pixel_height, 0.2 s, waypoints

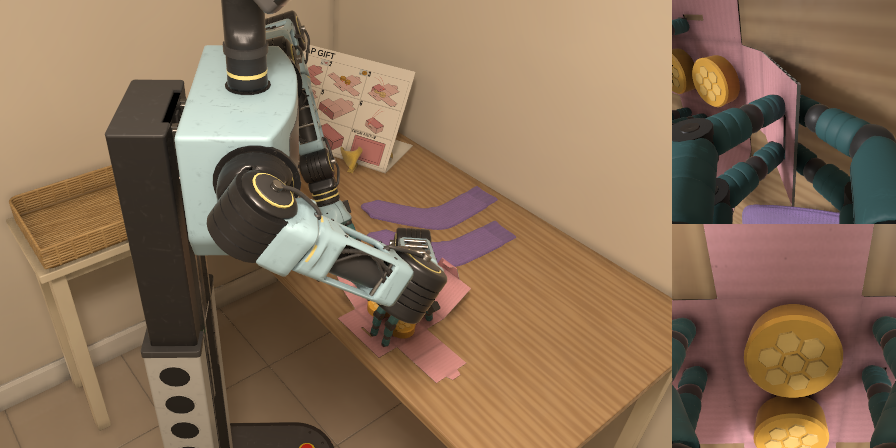R 171 1019 985, 0 100 0, -80 0 -60, 110, tips 19 -63 131, 19 63 131, -19 63 131, -19 -63 131. L 45 962 1136, 31 86 -40, -53 51 68, 0, tips 18 8 130, 19 -7 129, -19 -7 130, -19 8 129. Base. Camera 1032, 2 61 80, 100 -3 0

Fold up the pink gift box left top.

R401325006500500500485t501501501i500494502m500498502r500502500 L351253094510499509500t500494497i500506498m500511495r500493497 B500500500
